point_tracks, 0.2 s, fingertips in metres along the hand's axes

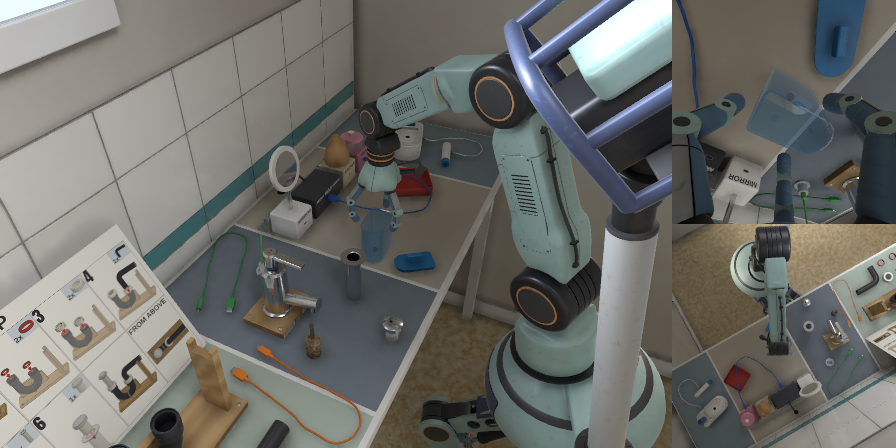R 100 -21 1236, 3 78 62, -42 57 -70, 87, tips 0 -52 147, 45 26 146, -45 26 146. Base. Camera 855, -3 -78 -62
0: (378.9, 170.4, 1.161)
1: (385.7, 201.4, 1.274)
2: (368.9, 227.0, 1.198)
3 thumb: (0.000, -0.052, 0.147)
4 index: (0.045, 0.026, 0.146)
5 middle: (-0.045, 0.026, 0.146)
base: (0.000, 0.000, 0.000)

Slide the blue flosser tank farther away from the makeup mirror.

0: (378.5, 176.5, 1.172)
1: (385.3, 206.6, 1.284)
2: (368.5, 232.4, 1.208)
5 middle: (-0.045, 0.026, 0.147)
